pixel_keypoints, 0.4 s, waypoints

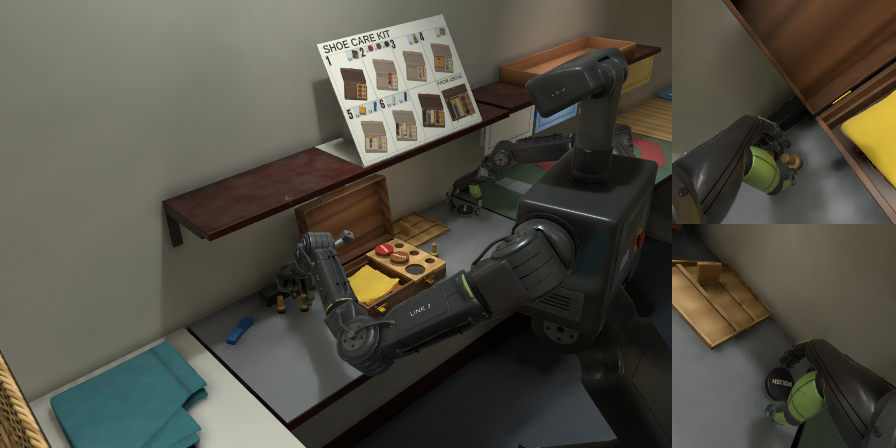R 399 -48 1885, 6 88 48, -82 -23 52, 66, tips 15 6 124, 24 87 125, 6 88 126, -10 40 66, -22 40 59. L -82 180 1499, 8 87 48, 64 33 -69, 31, tips 15 -24 124, 23 -70 125, 6 -70 125, -10 -40 66, -22 -39 60. Base. Camera 913, -6 -87 -48

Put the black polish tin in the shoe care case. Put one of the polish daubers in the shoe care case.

R628424501641482499613472502t500500500i500500500m500500500r500500500l500500499 L461546500474614498459600502t500501500i500500500m500500500l500500500
